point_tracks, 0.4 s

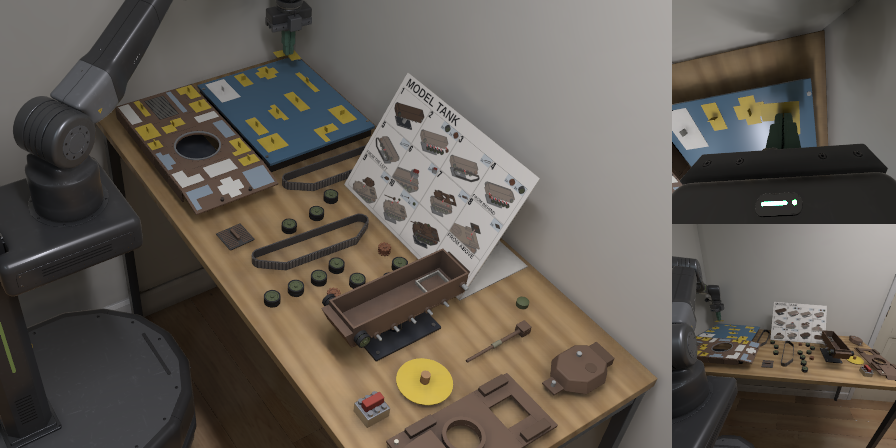R -125 -459 2262, -5 73 68, 88 -28 38, 1. Base. Camera 2102, 5 -73 -68
0: (287.9, 6.9, 2.180)
1: (283.6, 49.1, 2.258)
2: (290.8, 47.4, 2.266)
base: (0.000, 0.000, 0.000)

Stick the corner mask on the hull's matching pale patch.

0: (269.9, 21.0, 2.099)
1: (266.0, 63.0, 2.181)
2: (273.8, 63.8, 2.180)
